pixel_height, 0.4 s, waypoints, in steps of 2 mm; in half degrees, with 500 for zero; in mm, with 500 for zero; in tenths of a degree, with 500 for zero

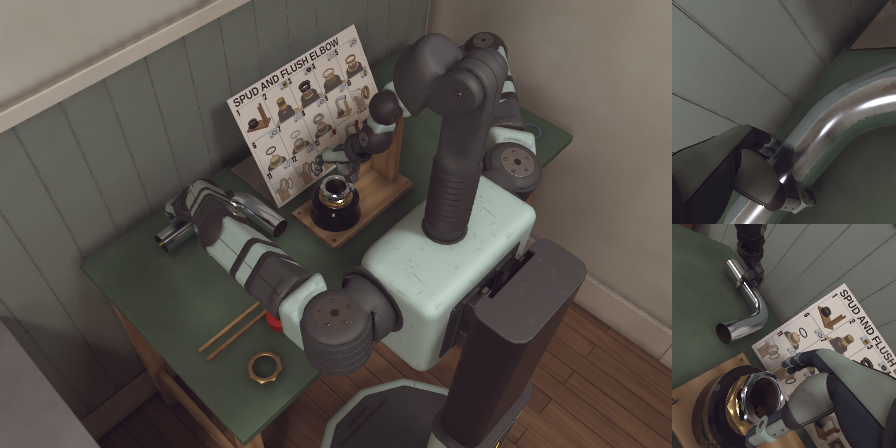R -4 1093 993, 1 100 -1, -81 1 58, 81, tips 12 -8 104, 20 86 105, 5 87 105, -8 34 55. L -363 1213 958, 0 100 1, 71 0 -70, 40, tips 13 -4 105, 17 -57 105, 3 -57 105, -10 -58 103. Base. Camera 2013, 0 79 62, 100 0 0

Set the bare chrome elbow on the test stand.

R321166486487466515491t500508502i500494501m500493500r500500500 L184211422500500500484t498471496i500516495m500509497r501507498 B500500500
